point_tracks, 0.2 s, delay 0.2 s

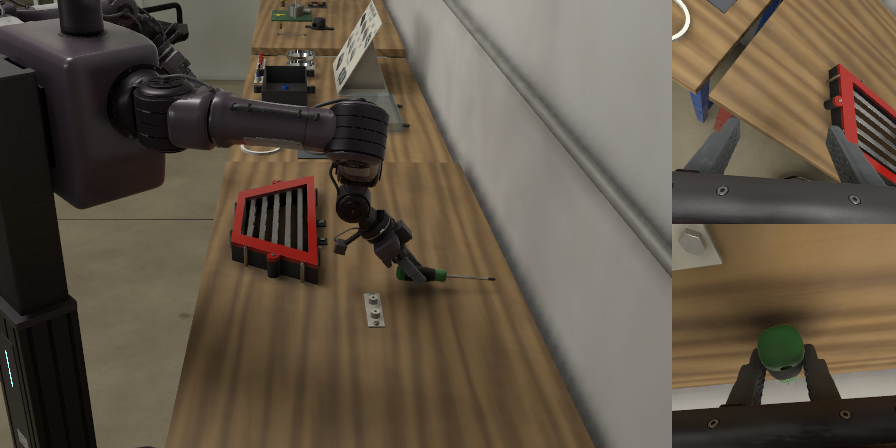R 166 99 1608, 64 68 36, 0 -46 89, 33. L -349 -332 2018, 63 69 36, 44 7 -90, 79. Base. Camera 845, 2 -89 -45
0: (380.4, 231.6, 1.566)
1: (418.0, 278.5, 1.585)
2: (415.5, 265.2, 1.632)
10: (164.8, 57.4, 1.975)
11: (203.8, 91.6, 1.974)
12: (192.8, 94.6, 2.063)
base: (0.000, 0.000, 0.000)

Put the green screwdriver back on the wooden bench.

0: (380.4, 241.9, 1.571)
1: (417.9, 283.7, 1.605)
2: (416.8, 278.5, 1.623)
10: (164.7, 57.7, 1.976)
11: (203.6, 91.9, 1.975)
12: (192.6, 95.0, 2.064)
